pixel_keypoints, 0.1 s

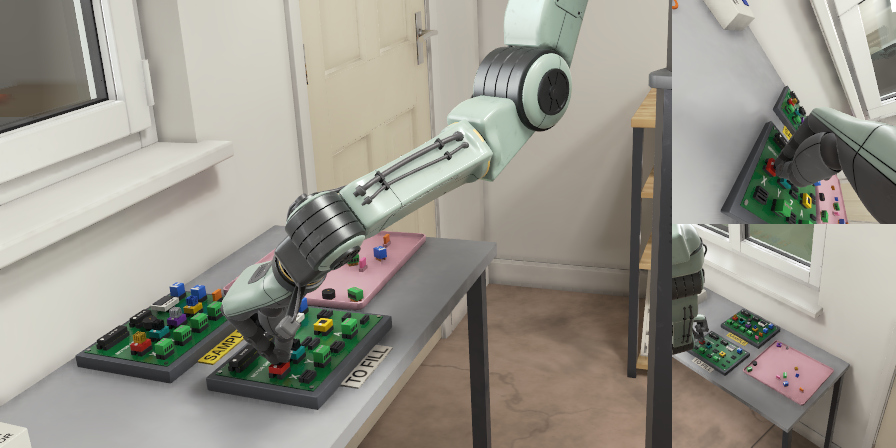R -80 169 1149, 21 73 65, -87 -16 46, 0, tips 16 49 148, 23 59 149, 8 54 76, -14 52 67. Camera 576, -9 -94 -32

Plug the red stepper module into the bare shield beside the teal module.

R416582498447678498432673499t509539481i508463478m500500501r500500500
